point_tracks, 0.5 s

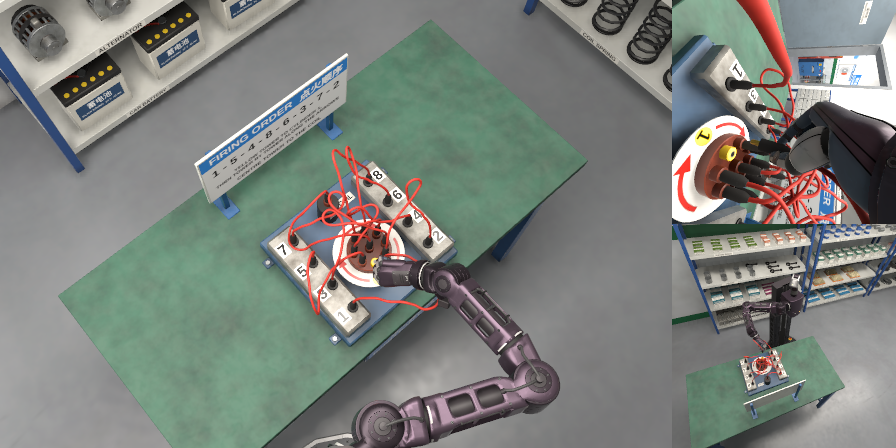R 107 94 1639, -25 -35 90, -95 28 -15, 2, tips 14 30 104, 14 52 105, 6 38 53, -9 36 47, -18 35 43. Base. Camera 1744, 1 -38 -93
0: (398.9, 286.7, 1.530)
1: (386.4, 262.7, 1.641)
2: (377.3, 265.5, 1.637)
3: (0.014, 0.030, 0.104)
4: (0.014, 0.052, 0.105)
5: (0.006, 0.038, 0.053)
6: (-0.009, 0.036, 0.047)
7: (-0.018, 0.035, 0.043)
base: (0.000, 0.000, 0.000)

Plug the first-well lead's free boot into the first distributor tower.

0: (394.6, 278.8, 1.578)
1: (380.8, 253.7, 1.685)
2: (372.9, 256.6, 1.682)
3: (0.018, 0.057, 0.091)
4: (0.018, 0.026, 0.092)
5: (0.006, 0.038, 0.052)
